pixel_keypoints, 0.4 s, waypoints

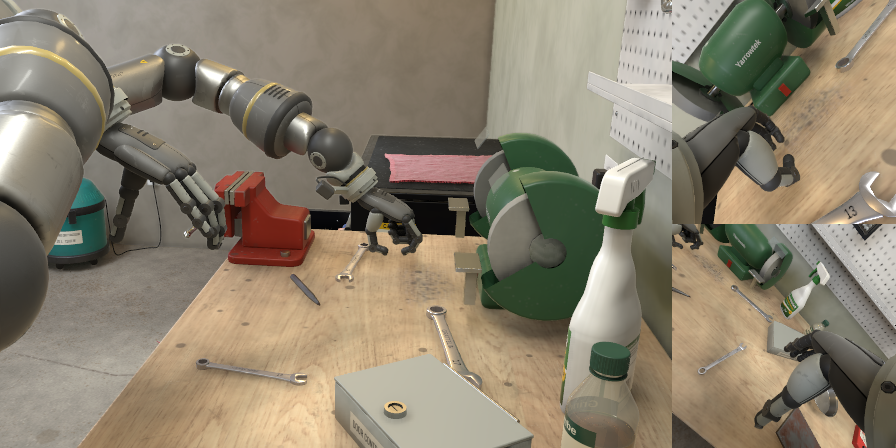R -168 10 685, -1 95 30, 100 1 -1, 81, tips 13 -10 103, 18 89 104, 3 90 105, -11 90 102, -24 88 86. L 97 52 1127, 9 95 28, -96 1 26, 11, tips 15 -23 91, 14 -56 92, 5 -36 62, -8 -34 56, -18 -33 50. Camera 419, 1 -95 -30

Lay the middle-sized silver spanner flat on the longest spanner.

R323333500 L534414506531520505547520507t500500500i500501500m500500500r500500499l500500500
